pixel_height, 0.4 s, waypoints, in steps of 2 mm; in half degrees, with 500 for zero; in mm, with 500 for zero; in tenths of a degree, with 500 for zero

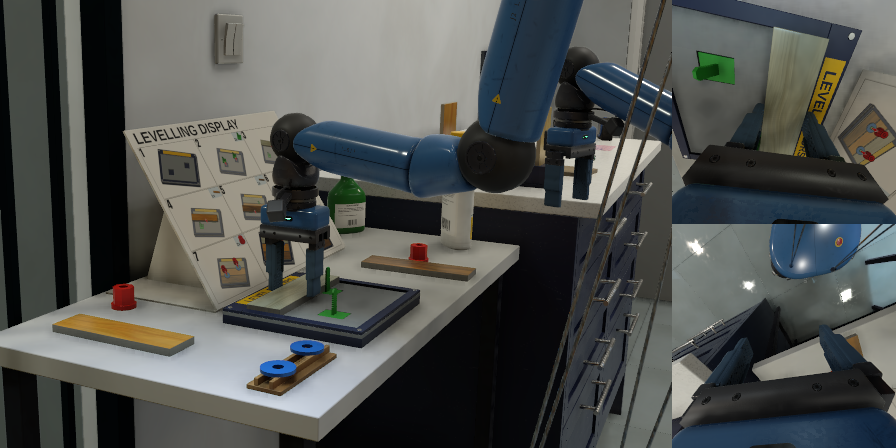R 417 265 1506, 0 100 0, -67 0 -74, 94. L -56 368 1264, 0 100 0, -90 0 43, 55. Base. Camera 1290, 0 21 98, 100 -2 0

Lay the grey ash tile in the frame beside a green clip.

R566195512 L293284461500500500515 B500500500
